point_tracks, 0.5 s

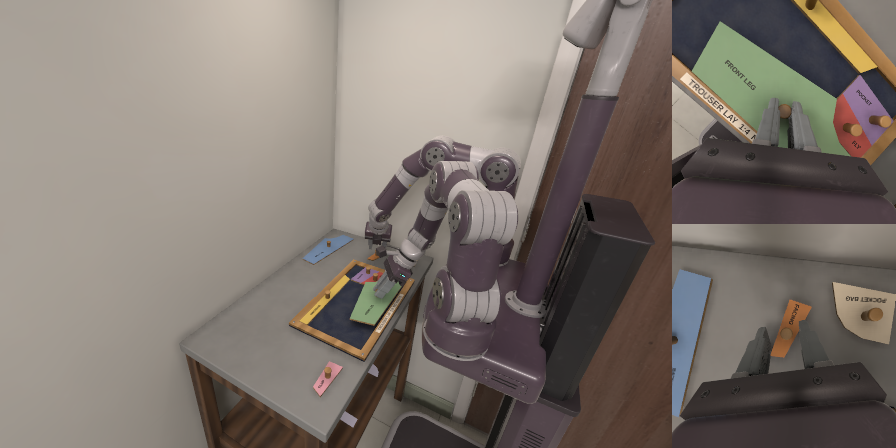R 162 85 1283, 6 58 81, 98 13 -17, 40. L 137 213 1036, -51 78 36, -6 -45 89, 17. Base. Camera 691, 3 -90 -44
0: (377.7, 227.1, 1.186)
1: (368.8, 243.7, 1.288)
2: (384.1, 245.8, 1.278)
10: (400.3, 262.1, 0.993)
11: (377.3, 286.7, 1.052)
12: (379.4, 293.9, 1.019)
base: (0.000, 0.000, 0.000)

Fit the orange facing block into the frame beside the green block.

0: (377.7, 229.4, 1.190)
1: (368.9, 245.7, 1.292)
2: (384.1, 247.8, 1.282)
10: (399.6, 262.8, 0.996)
11: (377.4, 289.3, 1.046)
12: (378.6, 293.2, 1.028)
